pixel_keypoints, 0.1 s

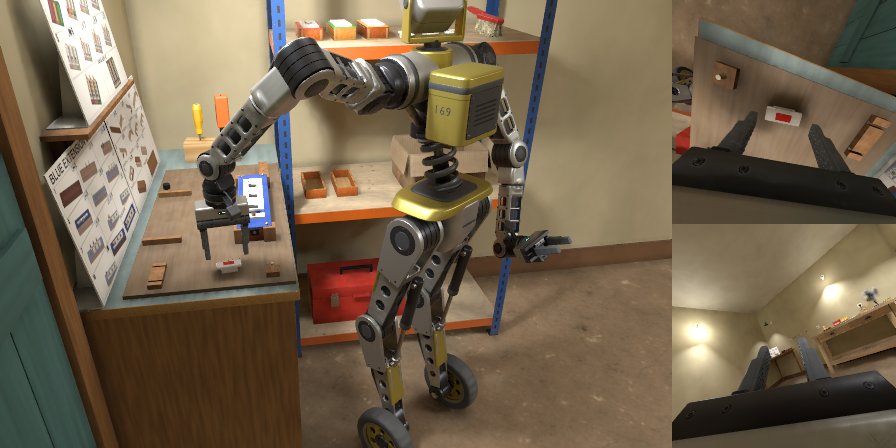R 614 57 1425, 43 -8 -90, -77 48 -41, 40. L -244 60 1165, 0 88 47, -96 13 -24, 72. Base. Camera 1504, -1 -88 -47

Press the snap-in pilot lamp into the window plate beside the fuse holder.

R689532500 L385466501370543501411534501
